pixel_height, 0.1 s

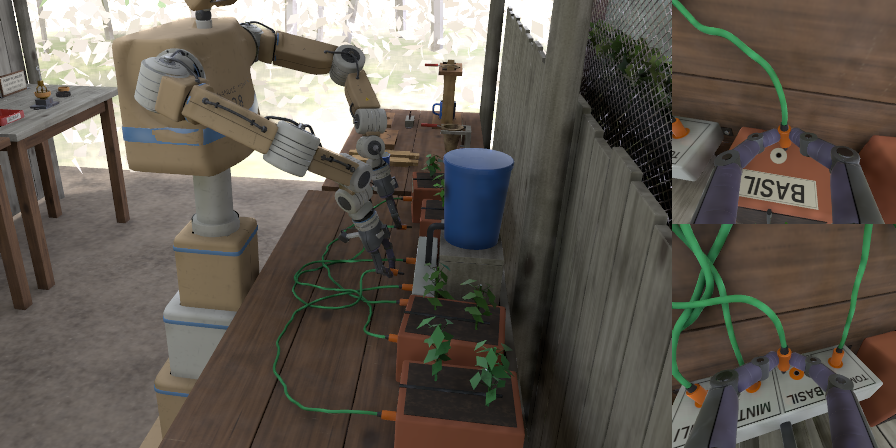R 135 753 1382, 40 91 14, 27 -26 93, 8, tips 0 -13 145, 0 12 145. L 178 747 1643, 35 93 -14, 3 13 99, 8, tips 0 13 145, 0 -11 145. Base. Camera 809, 0 41 91, 100 0 0

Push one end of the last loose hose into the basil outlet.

R392270046502489500492t500530481i500458469 L399225058498511500492t500486494i500519491 B500500500
